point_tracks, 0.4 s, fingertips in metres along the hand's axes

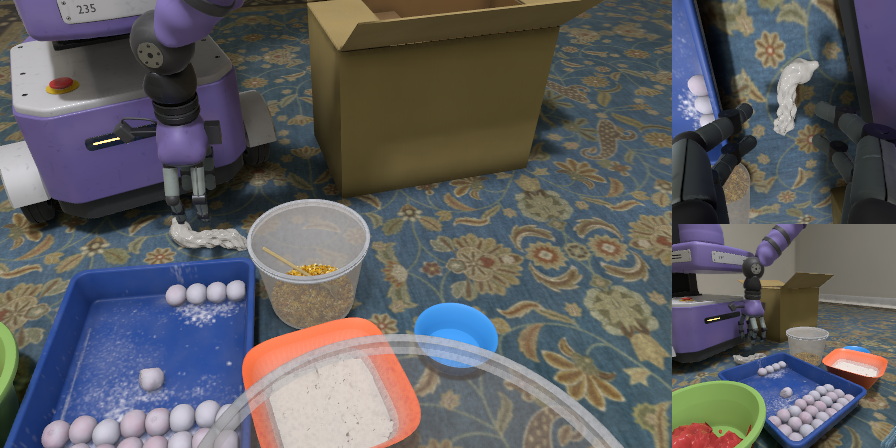R -216 -40 836, -2 73 69, -8 -69 72, 59, tips 18 -38 147, 18 38 146, -18 38 147, -18 -38 146. Camera 606, -2 -77 -63
0: (181.1, 131.6, 0.753)
1: (191.9, 214.5, 0.807)
2: (197.5, 180.9, 0.865)
3 thumb: (0.018, -0.038, 0.147)
4 index: (0.018, 0.038, 0.146)
5 middle: (-0.018, 0.038, 0.147)
6 ring: (-0.018, -0.038, 0.146)

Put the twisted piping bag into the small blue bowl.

0: (184.9, 135.5, 0.769)
1: (195.5, 216.5, 0.823)
2: (200.6, 183.3, 0.880)
3 thumb: (0.018, -0.037, 0.147)
6 ring: (-0.018, -0.038, 0.147)
